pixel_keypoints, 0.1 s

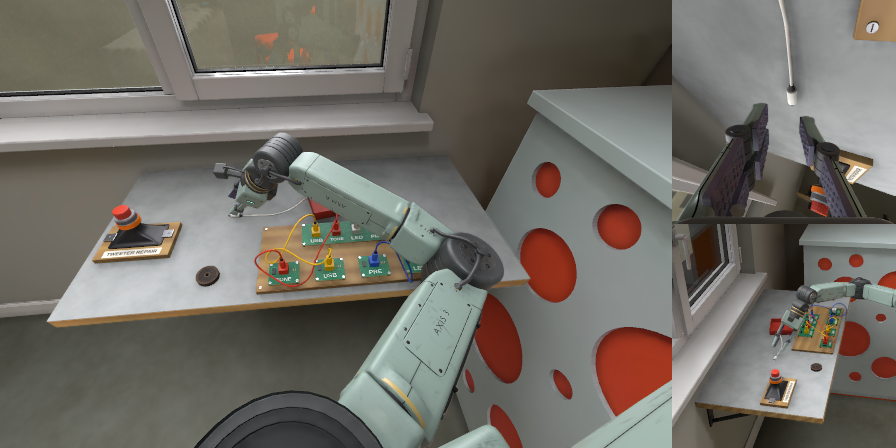R -244 -52 697, -58 27 77, -8 92 -38, 30. Camera 528, 0 -70 -72

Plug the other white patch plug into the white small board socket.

R418442505403456504399483504
